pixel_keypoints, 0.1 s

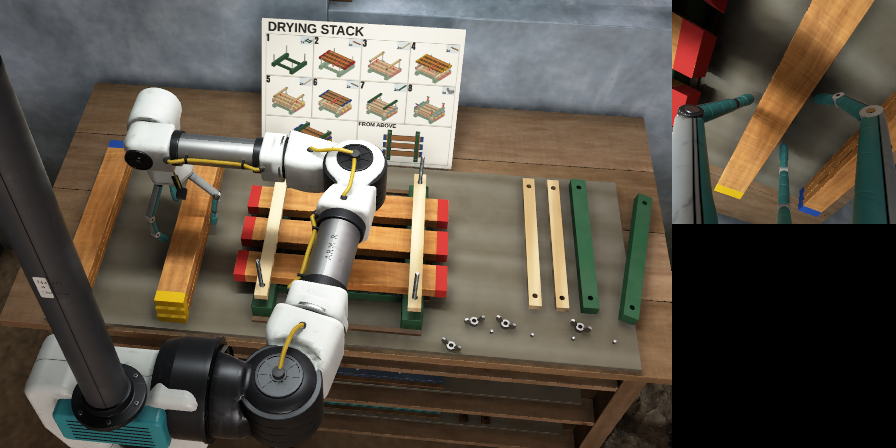R -304 -13 1555, 1 59 81, -99 -7 7, 102, tips 0 -57 199, 50 29 199, -50 29 199. Base. Camera 1302, -1 -59 -81

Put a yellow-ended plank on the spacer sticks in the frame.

R338433500374492500323486500t500511500i490494500m510495500
